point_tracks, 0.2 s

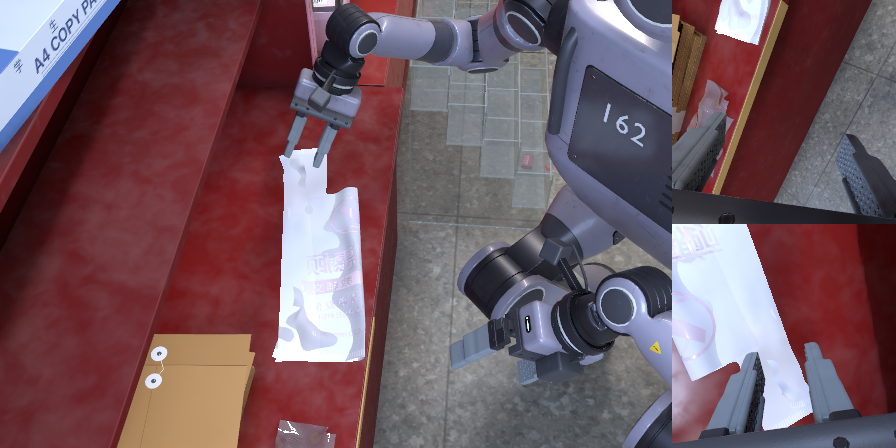R -49 -111 1238, -35 77 53, -93 -32 -15, 36. L 187 163 942, -52 42 74, 85 26 45, 94. Camera 968, -7 -64 -77
0: (330.4, 84.3, 1.174)
1: (320.4, 157.3, 1.242)
2: (286.4, 145.0, 1.234)
10: (569.0, 328.5, 0.853)
11: (529.7, 370.3, 0.968)
12: (455.6, 352.5, 0.916)

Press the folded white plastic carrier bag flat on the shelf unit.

0: (339.4, 65.7, 1.201)
1: (325.7, 134.6, 1.277)
2: (293.2, 121.0, 1.267)
10: (568.3, 328.8, 0.853)
11: (529.1, 370.7, 0.968)
12: (455.0, 353.0, 0.916)
